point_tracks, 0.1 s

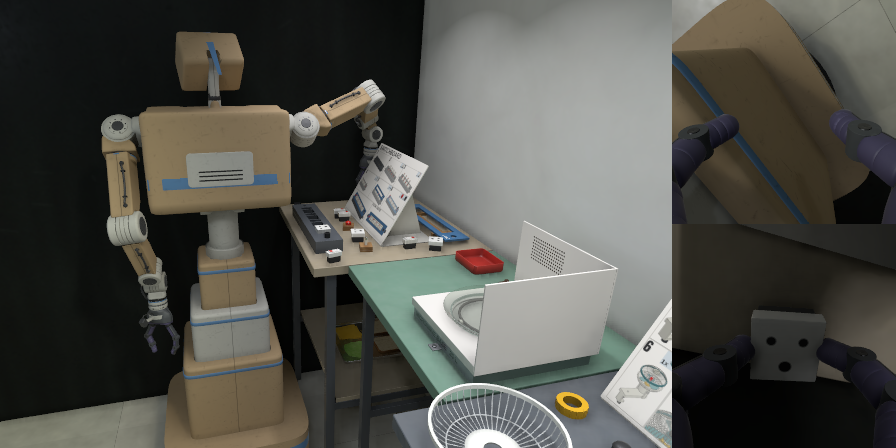R 135 -147 2009, -5 94 34, -88 12 -46, 37, tips 0 -26 145, 0 28 146. L -583 423 1609, 6 98 18, -95 0 30, 58, tips 0 38 146, 0 -37 147. Base. Camera 1454, 1 -94 -34
0: (369.1, 160.3, 1.968)
1: (372.7, 187.6, 2.022)
2: (361.2, 188.8, 1.996)
3: (0.000, -0.026, 0.145)
4: (0.000, 0.028, 0.146)
10: (158.5, 314.4, 1.588)
11: (153.1, 347.1, 1.621)
12: (172.6, 348.9, 1.597)
13: (0.000, 0.038, 0.146)
14: (0.000, -0.037, 0.147)
base: (0.000, 0.000, 0.000)

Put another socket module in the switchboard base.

0: (371.0, 153.5, 1.961)
1: (372.7, 181.2, 2.012)
2: (364.7, 182.2, 1.990)
3: (0.000, 0.010, 0.126)
4: (0.000, -0.025, 0.113)
10: (158.5, 314.4, 1.588)
11: (153.0, 347.1, 1.621)
12: (172.7, 348.9, 1.597)
14: (0.000, -0.038, 0.147)
